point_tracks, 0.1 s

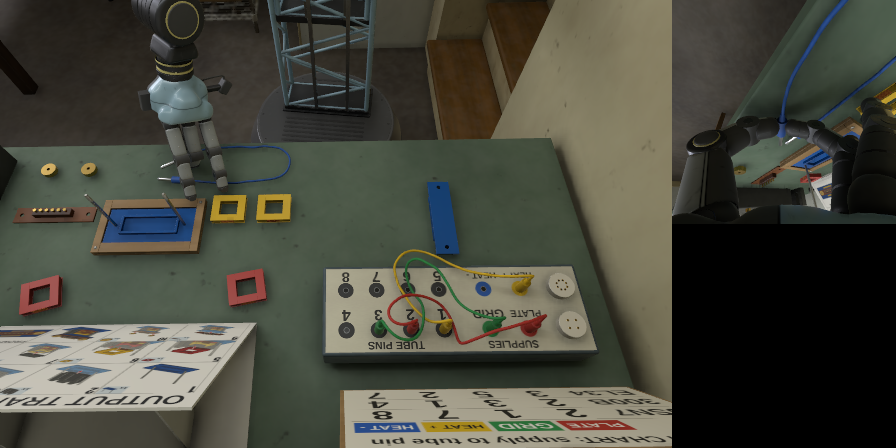R -301 -132 833, -16 71 69, 57 63 -52, 6, tips 0 -18 158, 30 106 171, 0 11 159, -30 102 173. Camera 678, -2 -48 -88
0: (178.1, 102.4, 0.751)
1: (181.8, 153.3, 0.840)
2: (186.8, 160.5, 0.826)
3: (0.000, -0.018, 0.158)
4: (0.030, 0.106, 0.171)
5: (0.000, 0.011, 0.159)
6: (-0.030, 0.102, 0.173)

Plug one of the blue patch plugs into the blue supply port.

0: (181.8, 85.6, 0.720)
1: (186.3, 141.7, 0.807)
2: (190.1, 147.2, 0.796)
3: (0.000, -0.005, 0.149)
4: (0.030, 0.100, 0.175)
5: (0.000, -0.008, 0.147)
6: (-0.030, 0.095, 0.176)
